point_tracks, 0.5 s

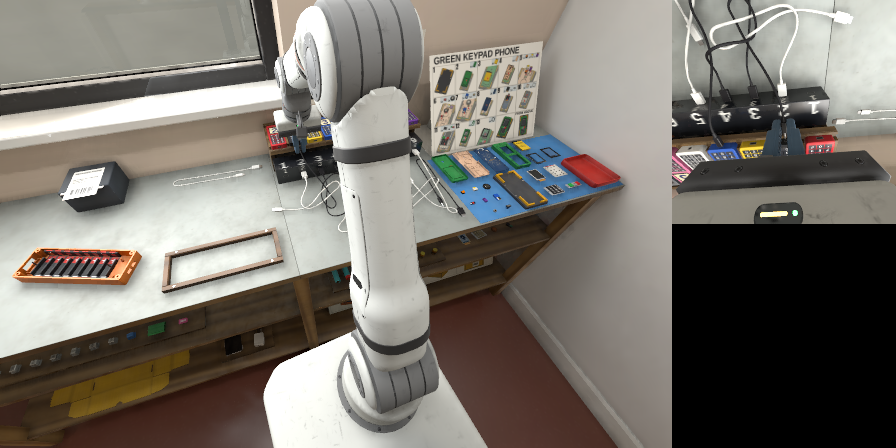R -103 -218 779, -6 44 90, -96 23 -18, 8. Base. Camera 572, 0 -64 -77
0: (296.4, 112.8, 0.671)
1: (303.8, 145.7, 0.781)
2: (294.2, 147.5, 0.776)
base: (0.000, 0.000, 0.000)

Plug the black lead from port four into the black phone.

0: (294.5, 108.7, 0.685)
1: (300.8, 141.9, 0.794)
2: (293.9, 143.1, 0.791)
